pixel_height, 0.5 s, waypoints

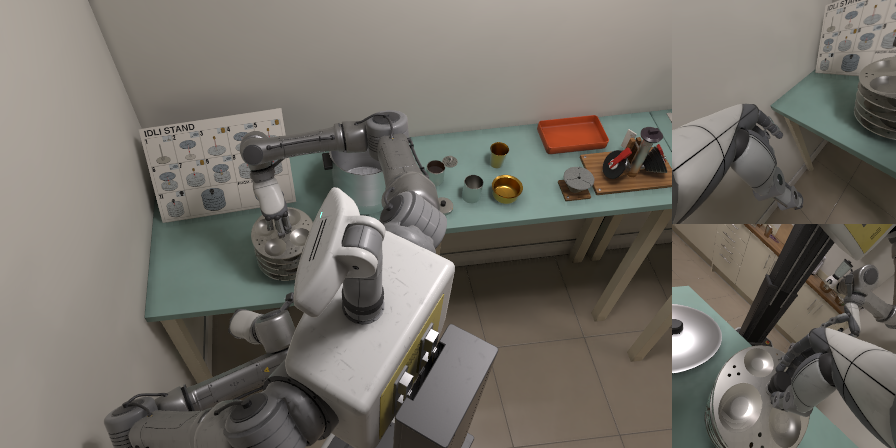R -214 1387 1007, 0 100 0, 30 0 -96, 28, tips 15 27 134, 26 72 135, 7 72 135, -11 43 71. L -264 1418 711, 9 97 25, 94 0 -34, 61, tips 10 1 134, 16 -103 136, 7 -47 80, -11 -44 71. Base. Camera 1564, -4 81 59, 100 5 0

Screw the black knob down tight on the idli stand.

R280223176500573500483t501518496i499493498m499492497r500500494 L256327145t500500500i500500500m500500500r500500500 B500500500
